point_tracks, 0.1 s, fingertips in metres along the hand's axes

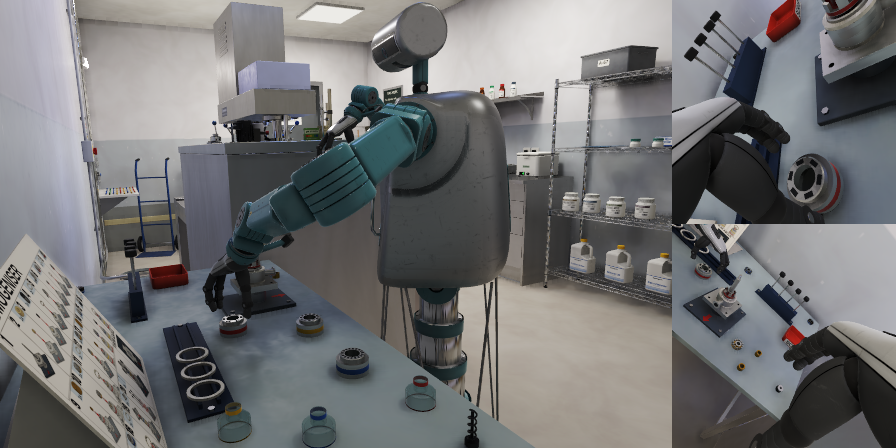R 12 -204 1394, 3 98 18, -89 11 -44, 96, tips 15 -12 123, 21 106 124, 4 106 125. L -224 179 947, 2 98 17, 83 8 -55, 77, tips 15 -1 124, 24 -93 126, 6 -92 125. Base. Camera 393, -3 -98 -18
0: (337.6, 119.2, 1.373)
1: (354.9, 157.5, 1.420)
2: (322.1, 159.2, 1.369)
3 thumb: (0.015, -0.012, 0.123)
4 index: (0.021, 0.106, 0.124)
5 middle: (0.004, 0.106, 0.125)
10: (226.4, 252.2, 0.927)
11: (246.5, 311.0, 0.921)
12: (214.7, 302.9, 0.974)
13 thumb: (0.015, -0.001, 0.124)
14 index: (0.024, -0.093, 0.126)
15 middle: (0.006, -0.092, 0.125)
base: (0.000, 0.000, 0.000)

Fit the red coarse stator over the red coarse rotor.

10: (226.9, 255.8, 0.929)
11: (246.1, 314.3, 0.925)
12: (216.0, 306.4, 0.975)
13 thumb: (0.015, -0.005, 0.124)
14 index: (0.024, -0.089, 0.126)
15 middle: (0.006, -0.088, 0.125)
